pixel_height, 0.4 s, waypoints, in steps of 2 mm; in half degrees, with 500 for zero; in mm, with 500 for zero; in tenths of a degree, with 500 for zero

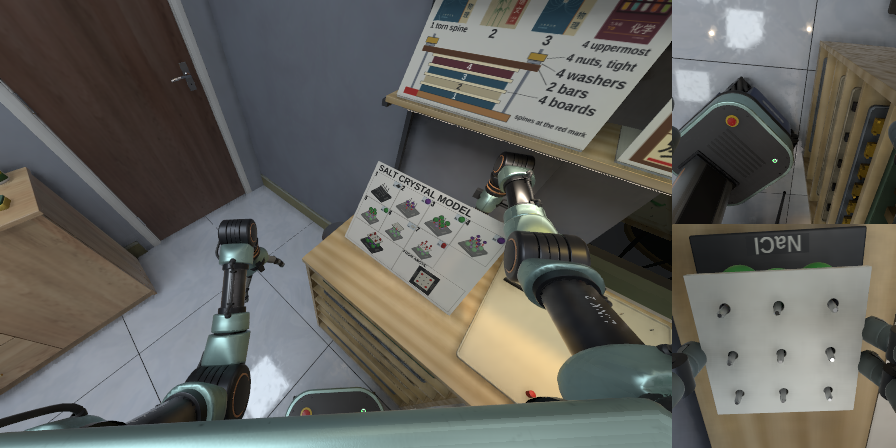R 475 589 512, 0 100 0, -68 0 -74, 92, tips 0 -56 145, 12 53 146, -12 53 146. L -232 654 333, 0 100 0, 65 0 76, 126, tips 0 75 145, 12 -74 147, -12 -74 147. Base. Camera 1459, 0 76 65, 100 0 0

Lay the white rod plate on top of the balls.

R471223433500500500505t500497500i500503500m500503500 L262278403 B500501500
